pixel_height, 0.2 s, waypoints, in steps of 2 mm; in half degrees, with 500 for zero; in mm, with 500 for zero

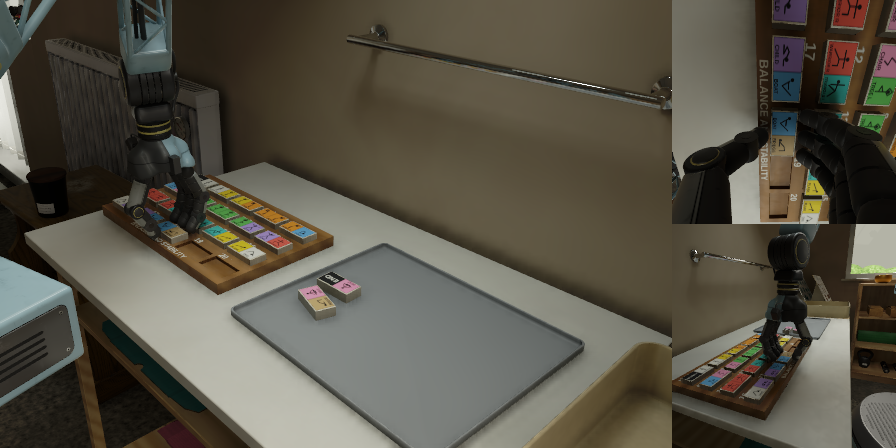R -314 557 1136, 3 100 3, 73 -4 68, 39, tips 0 -33 175, 30 29 178, 0 29 178, -30 29 178. Camera 1365, 1 44 90, 100 -1 0

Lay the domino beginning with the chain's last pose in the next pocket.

R168215411500498500502t500500500i500502500m500502500r500500500
